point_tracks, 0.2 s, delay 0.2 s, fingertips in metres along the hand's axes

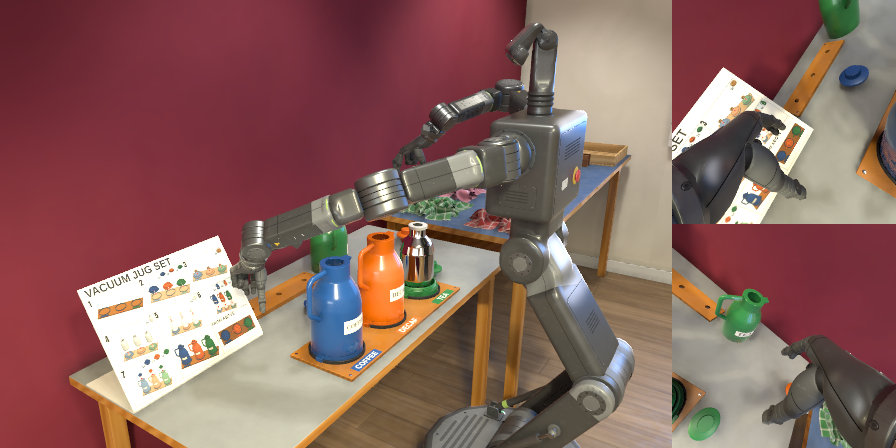R 250 -165 1918, 3 95 32, -85 -14 50, 91, tips 15 -7 124, 24 98 127, 6 100 125, -10 40 66, -22 39 60. L -202 188 1447, 3 94 33, 41 29 -87, 92, tips 15 6 125, 23 -101 125, 6 -100 125, -10 -41 66, -21 -39 59. Base. Camera 811, -2 -94 -33
0: (410.1, 138.1, 1.879)
1: (425.2, 175.4, 1.890)
2: (394.7, 172.1, 1.946)
3 thumb: (0.015, -0.007, 0.124)
4 index: (0.024, 0.098, 0.127)
5 middle: (0.006, 0.100, 0.125)
6 ring: (-0.010, 0.040, 0.066)
7 little: (-0.022, 0.039, 0.060)
10: (251.6, 253.4, 1.407)
11: (261.6, 306.7, 1.398)
12: (249.0, 288.8, 1.495)
13 thumb: (0.015, 0.006, 0.125)
14 index: (0.023, -0.101, 0.125)
15 middle: (0.006, -0.100, 0.125)
16 ring: (-0.010, -0.041, 0.066)
17 little: (-0.021, -0.039, 0.059)
base: (0.000, 0.000, 0.000)

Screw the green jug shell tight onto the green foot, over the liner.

0: (375.5, 145.9, 1.888)
1: (392.0, 182.1, 1.910)
2: (359.8, 180.3, 1.944)
4 index: (0.023, 0.102, 0.125)
5 middle: (0.006, 0.101, 0.125)
7 little: (-0.021, 0.039, 0.060)
10: (251.4, 253.5, 1.407)
11: (261.5, 306.8, 1.398)
12: (248.8, 289.0, 1.495)
13 thumb: (0.015, 0.007, 0.124)
14 index: (0.023, -0.100, 0.126)
15 middle: (0.006, -0.101, 0.125)
16 ring: (-0.010, -0.041, 0.065)
17 little: (-0.021, -0.040, 0.059)
